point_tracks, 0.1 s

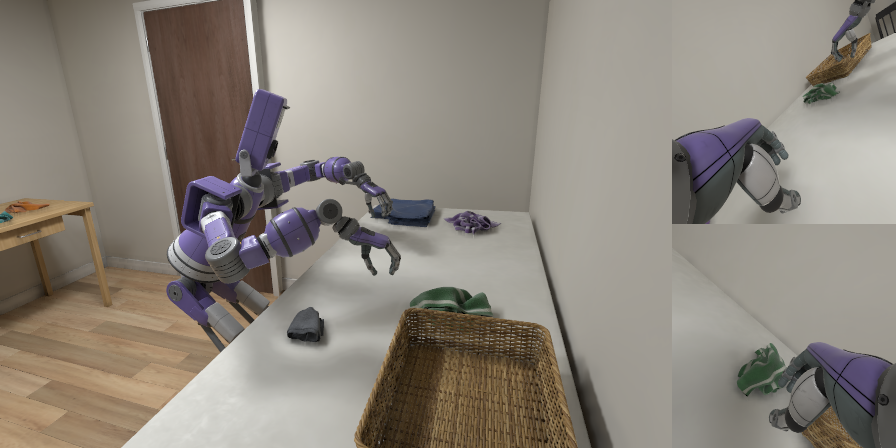R 131 126 1137, 25 93 25, 96 -20 -21, 34, tips 15 23 124, 21 71 125, 4 71 125, -12 72 121. L 172 -40 1644, 22 97 10, -63 6 77, 47, tips 15 -16 124, 21 -78 125, 4 -78 125, -13 -78 122. Base. Camera 1393, -5 -95 -30
0: (372.0, 228.1, 1.106)
1: (372.4, 269.8, 1.143)
2: (391.3, 266.4, 1.131)
3: (0.015, 0.023, 0.124)
4: (0.021, 0.071, 0.125)
5: (0.004, 0.071, 0.125)
6: (-0.012, 0.072, 0.121)
10: (371.5, 183.9, 1.632)
11: (371.9, 213.7, 1.670)
12: (383.6, 212.4, 1.619)
13: (0.015, -0.016, 0.124)
14: (0.021, -0.078, 0.125)
15: (0.004, -0.078, 0.125)
16: (-0.013, -0.078, 0.122)
base: (0.000, 0.000, 0.000)

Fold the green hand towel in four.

0: (371.8, 228.0, 1.106)
1: (372.2, 269.8, 1.143)
2: (391.1, 266.4, 1.131)
3: (0.015, 0.022, 0.125)
4: (0.021, 0.070, 0.125)
5: (0.004, 0.072, 0.125)
6: (-0.013, 0.073, 0.122)
10: (371.3, 183.8, 1.632)
11: (371.7, 213.6, 1.670)
12: (383.5, 212.3, 1.618)
15: (0.004, -0.077, 0.125)
16: (-0.013, -0.079, 0.122)
base: (0.006, 0.026, -0.009)
